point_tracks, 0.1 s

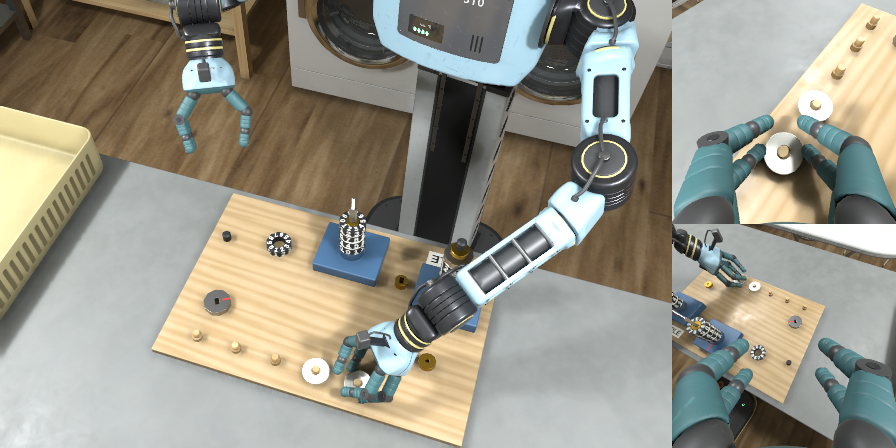R -197 -137 1169, 10 97 23, -99 12 -9, 71, tips 19 -44 131, 19 44 131, -19 44 131, -19 -44 131. L 25 254 1143, -63 61 49, -31 -77 57, 23, tips 19 21 129, 19 -18 129, -19 -28 131, -19 27 131. Camera 1111, 0 -59 -81
0: (206.0, 66.0, 1.142)
1: (243.7, 137.0, 1.173)
2: (188.3, 143.1, 1.165)
3: (0.019, -0.044, 0.131)
4: (0.019, 0.044, 0.131)
5: (-0.019, 0.044, 0.131)
6: (-0.019, -0.044, 0.131)
10: (400.2, 340.6, 1.084)
11: (346.2, 368.1, 1.155)
12: (354.7, 391.8, 1.131)
13: (0.019, 0.021, 0.129)
14: (0.019, -0.018, 0.129)
15: (-0.019, -0.028, 0.131)
16: (-0.019, 0.027, 0.131)

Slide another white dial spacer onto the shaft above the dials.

0: (206.0, 66.2, 1.142)
1: (243.8, 137.1, 1.173)
2: (188.2, 143.2, 1.165)
6: (-0.019, -0.044, 0.130)
10: (400.1, 340.7, 1.084)
11: (344.8, 364.3, 1.159)
12: (356.2, 396.1, 1.126)
13: (0.019, 0.027, 0.131)
14: (0.019, -0.027, 0.131)
15: (-0.019, -0.027, 0.131)
16: (-0.019, 0.027, 0.132)
